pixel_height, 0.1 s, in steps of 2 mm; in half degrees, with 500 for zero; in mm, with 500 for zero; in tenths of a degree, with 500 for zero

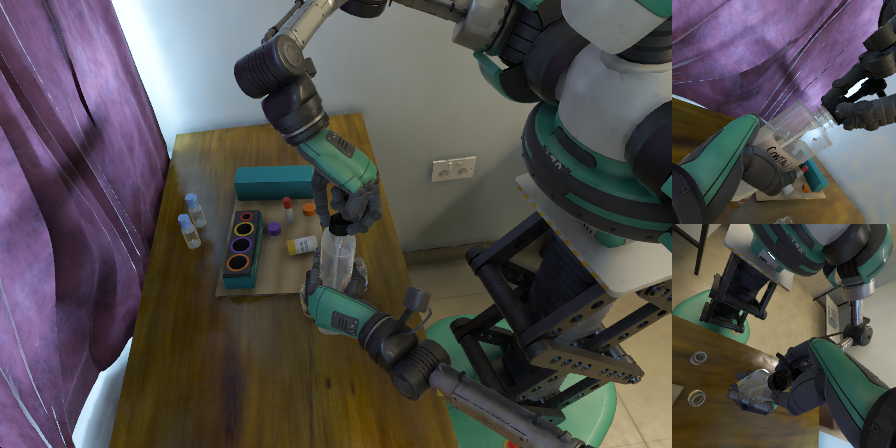R -19 452 446, -17 97 -19, 97 13 -20, 23, tips 13 26 124, 25 64 126, 6 63 125, -9 40 60, -21 39 54. L -46 561 466, -11 15 98, 98 17 8, 15, tips 13 -22 123, 25 -60 128, 5 -43 123, -13 -47 122, -30 -57 110. Base. Camera 1508, -4 72 70, 100 6 0

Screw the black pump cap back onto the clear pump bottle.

R341220528495552487485t506531489i497482494m499487494r499500498l500501498 L326258475506483500485t502469492i495524491m500501499r501502499l500503499 B500500500
